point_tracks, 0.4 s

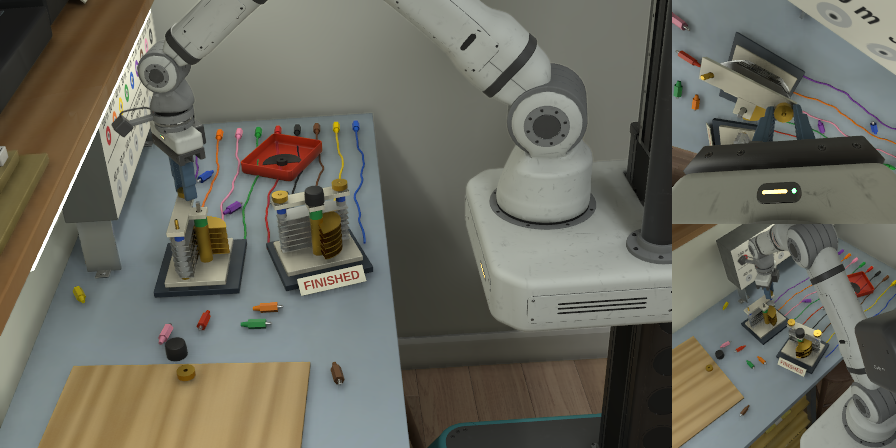R -258 -60 1648, 7 85 52, -54 -41 74, 26. Base. Camera 924, -6 -85 -52
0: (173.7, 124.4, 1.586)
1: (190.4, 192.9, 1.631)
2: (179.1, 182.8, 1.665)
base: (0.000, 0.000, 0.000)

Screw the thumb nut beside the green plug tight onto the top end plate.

0: (173.3, 124.1, 1.585)
1: (199.0, 190.8, 1.634)
2: (170.3, 184.6, 1.661)
